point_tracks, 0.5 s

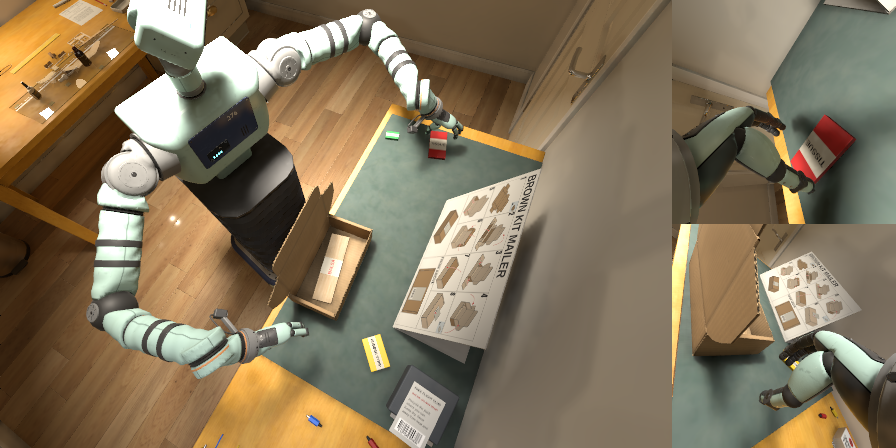R -109 257 735, 21 37 90, 94 -32 -8, 50, tips 13 8 104, 18 70 105, 3 71 105. L 338 -289 1012, 13 18 97, -97 -17 16, 75, tips 13 5 104, 18 -83 105, 3 -83 105. Base. Camera 1734, -7 -42 -91
0: (267.8, 330.1, 0.626)
1: (274.4, 337.9, 0.738)
2: (302.3, 329.1, 0.732)
3: (0.013, 0.008, 0.104)
4: (0.018, 0.070, 0.105)
5: (0.003, 0.071, 0.105)
10: (448.8, 113.3, 0.895)
11: (425.4, 130.9, 1.019)
12: (455.9, 134.6, 1.004)
13: (0.013, 0.005, 0.104)
14: (0.018, -0.083, 0.105)
15: (0.003, -0.083, 0.105)
base: (0.000, 0.000, 0.000)

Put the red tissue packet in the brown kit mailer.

0: (267.7, 330.1, 0.626)
1: (274.2, 337.9, 0.738)
2: (302.5, 329.0, 0.732)
5: (0.004, 0.070, 0.105)
10: (448.9, 114.8, 0.900)
11: (425.3, 131.9, 1.024)
12: (455.7, 135.4, 1.010)
15: (0.003, -0.084, 0.105)
